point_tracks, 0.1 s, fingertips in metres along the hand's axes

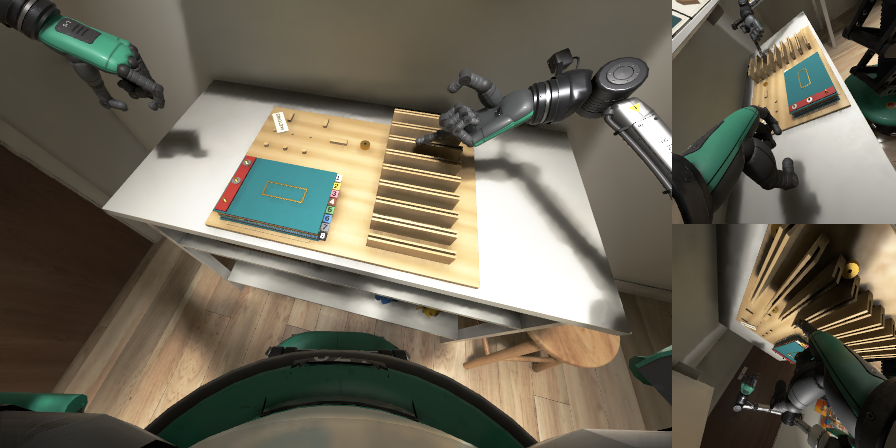R 173 -213 415, -95 -31 -11, -24 45 86, 56, tips 17 21 106, 27 143 97, 6 40 64, -10 38 59, -21 38 54. L -355 -207 443, 0 50 87, -100 1 -1, 25, tips 16 -19 107, 16 -74 108, 7 -43 74, -10 -40 66, -21 -39 59. Base. Head 1 52. Camera 446, 0 -49 -87
0: (497.0, 123.7, 0.427)
1: (450.4, 77.9, 0.382)
2: (423.7, 117.2, 0.447)
3 thumb: (0.017, 0.021, 0.106)
4 index: (0.027, 0.143, 0.097)
5 middle: (0.006, 0.040, 0.064)
6 ring: (-0.010, 0.038, 0.059)
7 little: (-0.021, 0.038, 0.054)
10: (82.2, 33.3, 0.339)
11: (129.3, 110.4, 0.443)
12: (153.8, 110.2, 0.443)
13 thumb: (0.016, -0.019, 0.107)
14 index: (0.016, -0.074, 0.108)
15 middle: (0.007, -0.043, 0.074)
16 ring: (-0.010, -0.040, 0.066)
17 little: (-0.021, -0.039, 0.059)
base: (0.000, 0.000, 0.000)
head: (0.024, 0.915)

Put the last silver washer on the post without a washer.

0: (492.2, 126.0, 0.434)
1: (441.1, 85.5, 0.396)
2: (419.1, 123.6, 0.461)
5 middle: (0.005, 0.040, 0.065)
6 ring: (-0.010, 0.038, 0.060)
7 little: (-0.020, 0.037, 0.054)
10: (82.2, 33.3, 0.339)
11: (129.2, 110.4, 0.443)
12: (153.9, 110.2, 0.444)
13 thumb: (0.017, -0.018, 0.108)
14 index: (0.017, -0.074, 0.107)
17 little: (-0.021, -0.040, 0.059)
head: (0.025, 0.914)
